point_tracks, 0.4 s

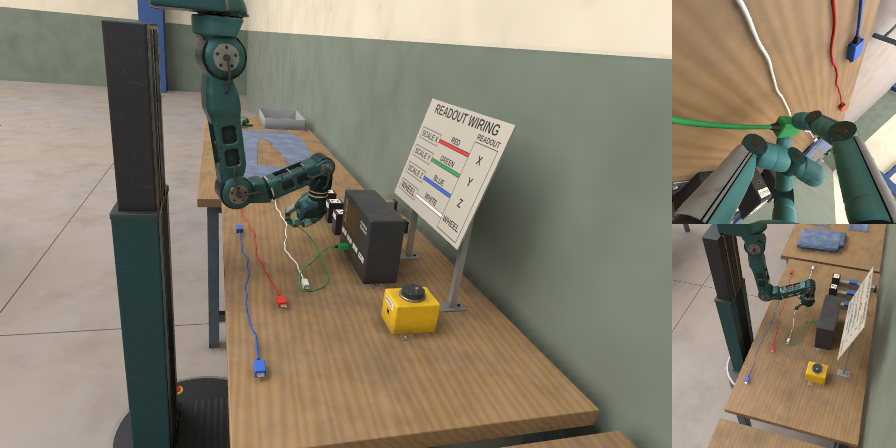R -129 -5 1512, -50 45 74, -40 -88 26, 28, tips 0 29 106, 16 9 154, -16 9 154. Base. Camera 620, 9 -93 -37
0: (312.3, 204.1, 1.423)
1: (298.1, 228.1, 1.506)
2: (292.5, 215.1, 1.518)
3: (0.000, 0.029, 0.106)
4: (0.016, 0.009, 0.154)
5: (-0.016, 0.009, 0.154)
base: (0.000, 0.000, 0.000)

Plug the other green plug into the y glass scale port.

0: (303.4, 198.2, 1.457)
1: (297.0, 218.4, 1.556)
2: (296.0, 209.4, 1.569)
4: (-0.003, -0.002, 0.142)
5: (0.004, -0.002, 0.142)
